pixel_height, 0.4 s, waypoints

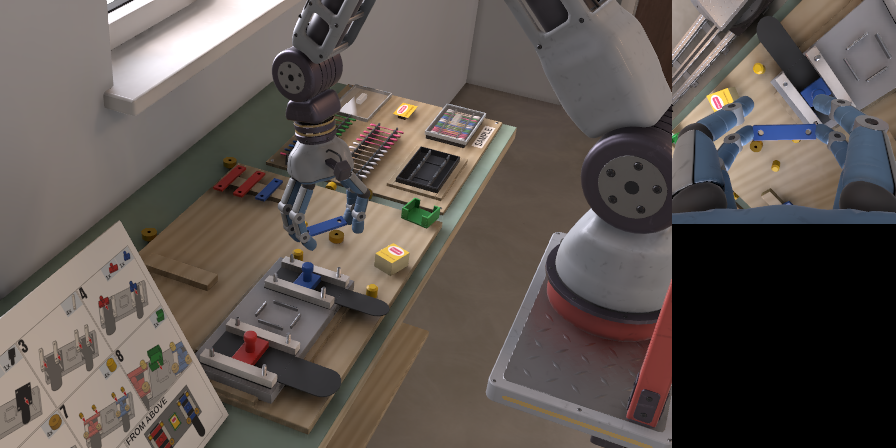R 38 786 1150, 17 98 -13, -88 9 -47, 62, tips 18 -39 147, 18 39 147, -18 42 147, -18 -42 147. Camera 899, 4 56 83, 100 -6 0

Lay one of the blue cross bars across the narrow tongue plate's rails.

R340262091481433492499t500500500i500500500m500476496r500523496
